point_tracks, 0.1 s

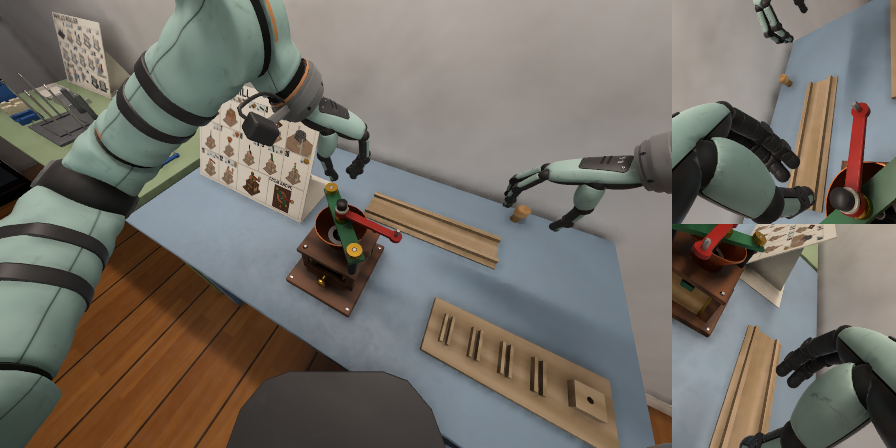R 310 -19 352, 0 60 80, -67 -59 45, 54, tips 13 6 104, 18 73 106, 3 72 105. L 12 -79 345, 1 59 81, -96 22 -15, 16, tips 13 -25 104, 17 -54 105, 4 -52 105. Base. Head 0 43. Camera 516, 0 -60 -80
0: (605.7, 143.3, 0.257)
1: (558.4, 225.0, 0.336)
2: (508.2, 198.2, 0.369)
3: (0.013, 0.006, 0.104)
4: (0.018, 0.073, 0.106)
5: (0.003, 0.072, 0.105)
10: (344.5, 88.0, 0.248)
11: (331.3, 173.9, 0.342)
12: (353.5, 169.6, 0.348)
13: (0.013, -0.025, 0.104)
14: (0.017, -0.054, 0.105)
15: (0.004, -0.052, 0.105)
base: (0.000, 0.000, 0.000)
head: (0.000, 0.749)

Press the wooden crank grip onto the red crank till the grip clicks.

0: (594.4, 150.0, 0.297)
1: (552.2, 220.7, 0.377)
2: (512.3, 197.8, 0.409)
3: (0.013, 0.010, 0.104)
4: (0.018, 0.071, 0.106)
5: (0.003, 0.071, 0.105)
10: (344.5, 88.3, 0.248)
11: (333.5, 173.6, 0.343)
12: (351.3, 170.2, 0.348)
13: (0.013, -0.029, 0.104)
14: (0.017, -0.051, 0.105)
15: (0.004, -0.047, 0.105)
